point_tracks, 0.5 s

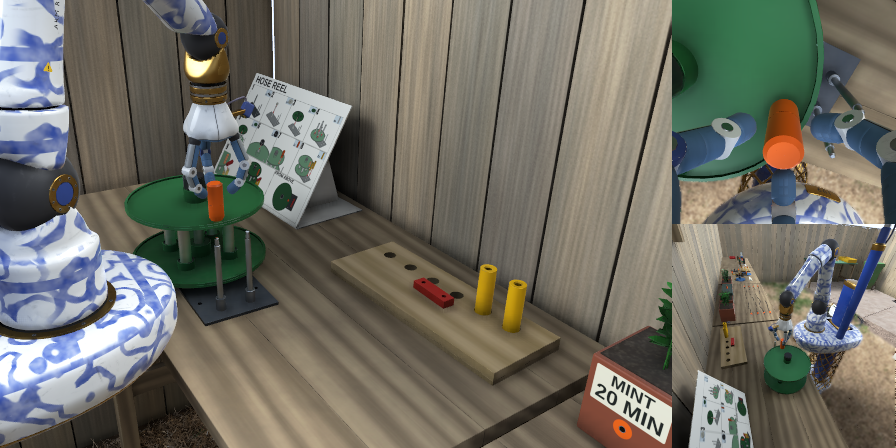R -211 -68 1088, -2 90 43, 43 40 -81, 43, tips 0 -30 147, 25 14 146, -26 14 147. Base. Camera 613, 2 -91 -42
0: (209.3, 116.7, 1.036)
1: (209.1, 178.0, 1.113)
2: (219.0, 190.4, 1.063)
3: (0.000, -0.030, 0.147)
4: (0.025, 0.014, 0.146)
5: (-0.026, 0.014, 0.147)
base: (0.000, 0.000, 0.000)

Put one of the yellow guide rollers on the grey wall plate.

0: (249.6, 101.5, 1.003)
1: (250.5, 165.2, 1.083)
2: (260.2, 178.1, 1.028)
3: (0.000, -0.030, 0.146)
4: (0.027, 0.015, 0.146)
5: (-0.027, 0.015, 0.147)
